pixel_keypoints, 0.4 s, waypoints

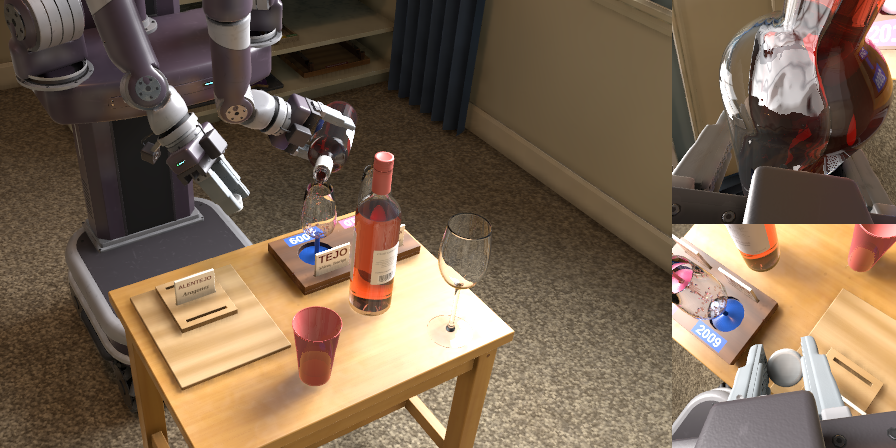R -163 -40 1259, 56 74 37, -23 57 -79, 30. L -3 -159 1481, 78 25 57, -56 70 45, 76. Base. Camera 1416, 5 -80 -60

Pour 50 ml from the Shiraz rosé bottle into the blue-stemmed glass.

R352376500403450498393473501 L445342499485398498510347500 B500500500
